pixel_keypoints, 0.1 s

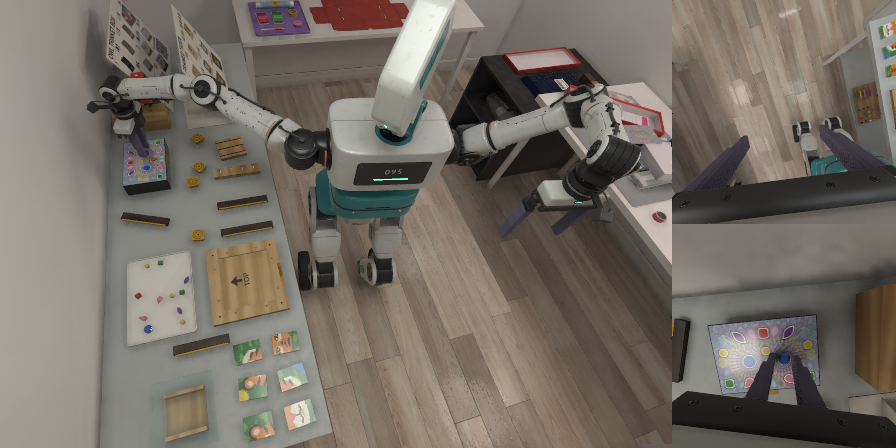R -681 -264 1300, -10 51 85, -3 -86 51, 31. L 459 14 864, -10 51 85, -99 4 -15, 128. Base. Camera 1121, 10 -51 -85

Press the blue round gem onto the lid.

R295351493
